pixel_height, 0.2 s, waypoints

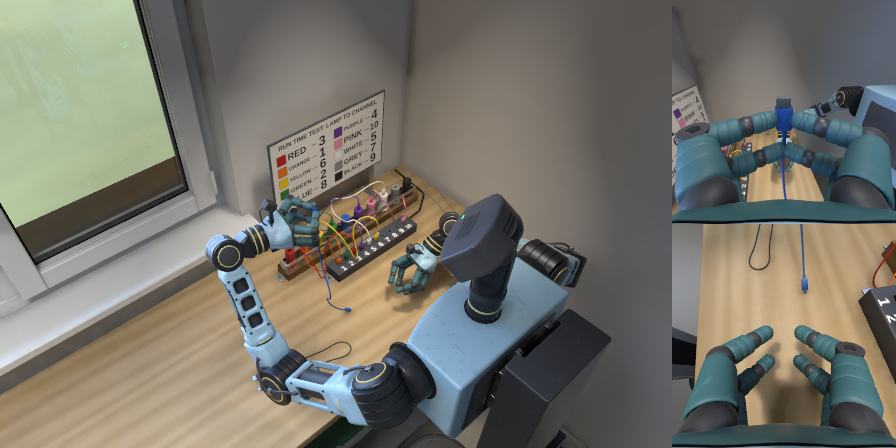R 158 1220 991, -61 71 -35, -50 0 87, 21, tips 19 -19 131, 19 19 131, -19 18 131, -19 -18 131. L -47 830 873, 87 0 50, 50 0 -87, 10, tips 19 13 108, 19 -13 108, -19 -6 109, -19 7 109. Base. Camera 1294, -1 70 71, 100 2 0

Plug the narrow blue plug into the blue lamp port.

R395286073503500500499t500500500i500500500m500500500r500500500 L319213464500500500490t500499500i500502499m500505497r500495497 B500500500
